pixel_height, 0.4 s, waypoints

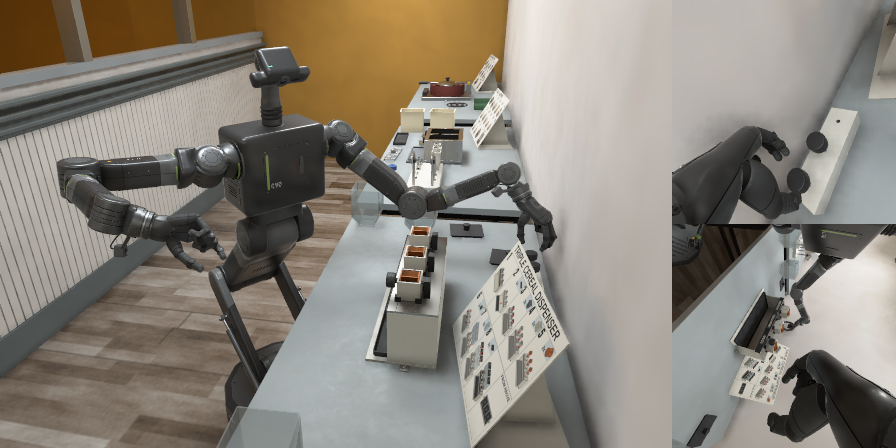R -285 489 958, 70 51 -50, 59 -2 81, 29, tips 15 17 124, 15 78 126, 6 44 74, -10 40 65, -22 39 59. L 562 691 1388, 0 100 0, -71 0 71, 50, tips 15 -14 124, 23 -79 126, 7 -80 125, -10 -40 66, -21 -39 60. Base. Camera 831, -2 40 92, 100 4 0

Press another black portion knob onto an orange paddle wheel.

R209259342500500500499t500500500i500500500m500500499r500500500l500500500 L531246124499500499500t500499500i500500500m500500500r500500500l501500499
